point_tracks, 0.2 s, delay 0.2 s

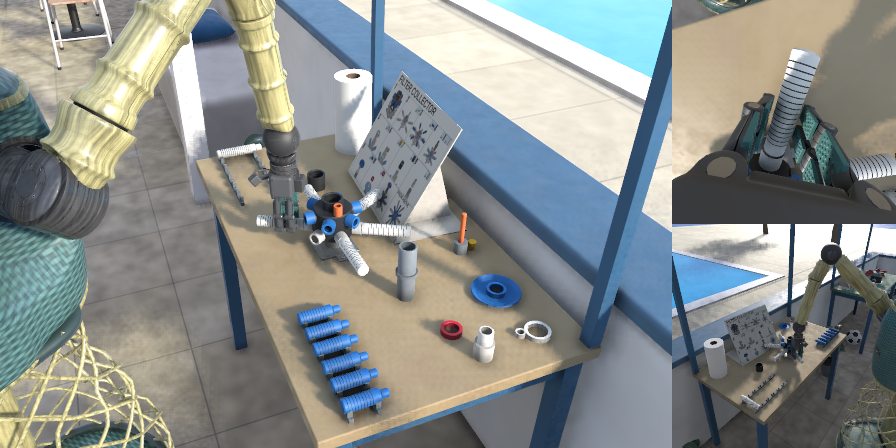R -124 -10 1614, 1 82 57, 15 -56 81, 37. Base. Camera 1775, -2 -82 -57
0: (283.1, 178.1, 1.546)
1: (283.5, 225.3, 1.591)
2: (288.3, 212.8, 1.637)
base: (0.000, 0.000, 0.000)

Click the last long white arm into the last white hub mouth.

0: (279.5, 158.8, 1.536)
1: (280.2, 206.9, 1.581)
2: (284.7, 194.7, 1.628)
